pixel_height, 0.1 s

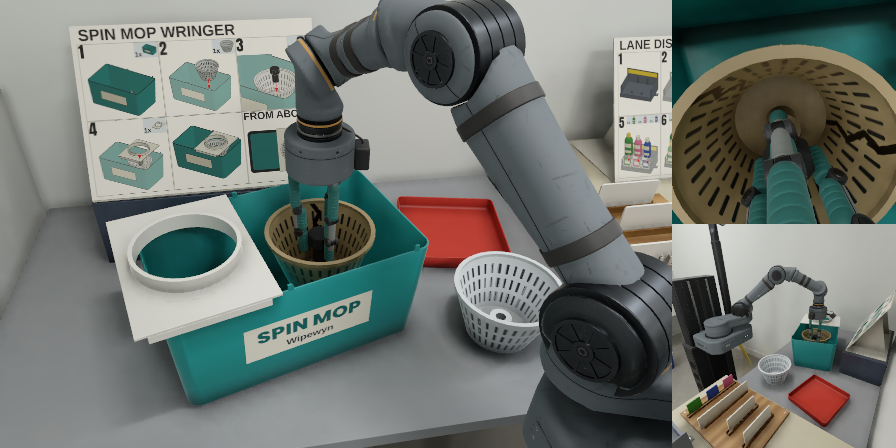R -15 544 685, 1 100 0, -48 0 -88, 38. Camera 691, 1 59 80, 100 -2 0

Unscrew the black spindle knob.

R319242147500443500491
